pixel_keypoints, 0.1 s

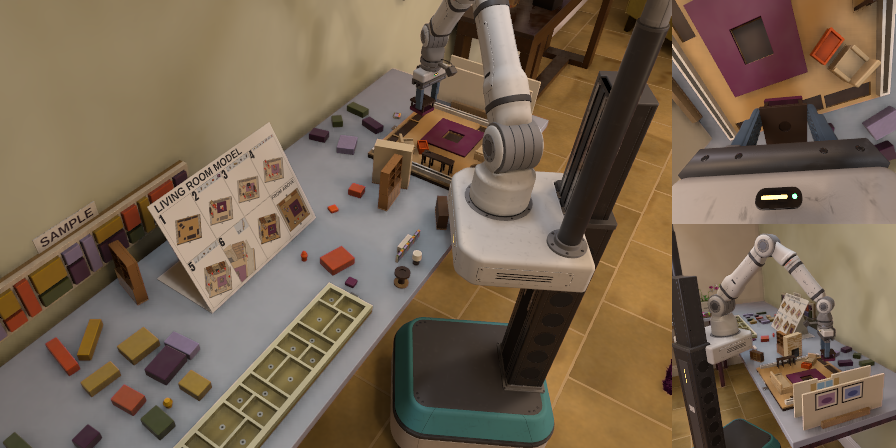R 292 -395 1893, -1 74 67, -75 44 -49, 59. Base. Camera 1102, 1 -73 -68

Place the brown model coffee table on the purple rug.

R594265500597310499582322501 B482499506
